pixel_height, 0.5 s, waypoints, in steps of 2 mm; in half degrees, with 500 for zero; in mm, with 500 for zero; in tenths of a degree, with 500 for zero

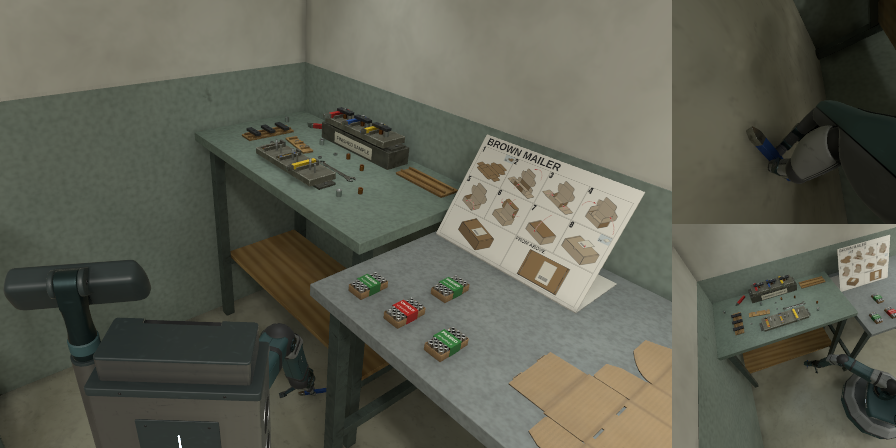R -24 1520 1394, 35 93 8, -12 -4 99, 1, tips 14 35 124, 16 57 126, 7 44 65. Base. Camera 1536, 2 50 87, 100 -4 0

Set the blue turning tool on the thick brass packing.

R311386020500500500499t502508498i501492498m500501498 B500500500
